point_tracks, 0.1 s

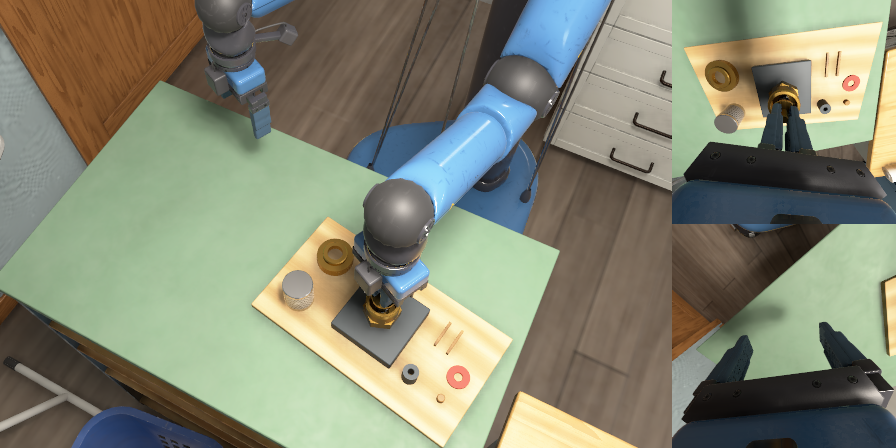R -151 -191 1055, 0 48 88, 59 71 -39, 94. L 68 94 887, 0 47 88, 59 71 -38, 11. Camera 957, 0 -48 -88
0: (233.4, 56.9, 0.949)
1: (225.9, 86.4, 1.077)
2: (262.6, 130.5, 1.033)
10: (390.6, 253.2, 0.781)
11: (391.1, 298.8, 0.881)
12: (377.4, 282.2, 0.893)

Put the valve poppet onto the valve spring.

0: (233.4, 56.8, 0.949)
1: (225.9, 86.4, 1.077)
2: (262.6, 130.4, 1.033)
10: (390.5, 257.5, 0.792)
11: (390.2, 301.1, 0.892)
12: (378.3, 286.6, 0.903)
